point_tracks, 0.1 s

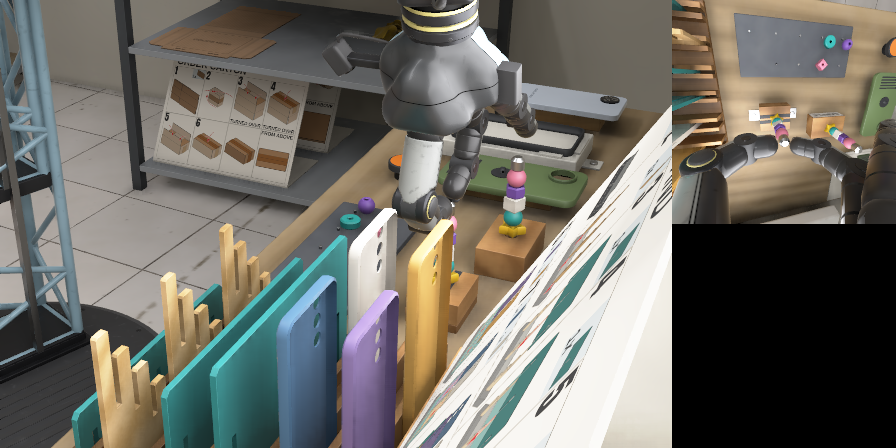R 98 -17 932, 9 78 62, 45 -59 67, 13, tips 0 -20 158, 30 122 160, 0 17 160, -30 124 157. Camera 531, 0 -89 -47
0: (441.7, 87.7, 0.857)
1: (438.8, 214.9, 0.920)
2: (453.0, 193.0, 0.943)
3: (0.000, -0.020, 0.158)
4: (0.030, 0.122, 0.160)
5: (0.000, 0.017, 0.160)
6: (-0.030, 0.124, 0.157)

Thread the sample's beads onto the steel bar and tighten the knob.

0: (452.7, 88.8, 0.855)
1: (445.4, 215.8, 0.919)
2: (447.0, 192.1, 0.945)
4: (0.030, 0.126, 0.156)
5: (0.000, 0.018, 0.160)
6: (-0.030, 0.125, 0.157)
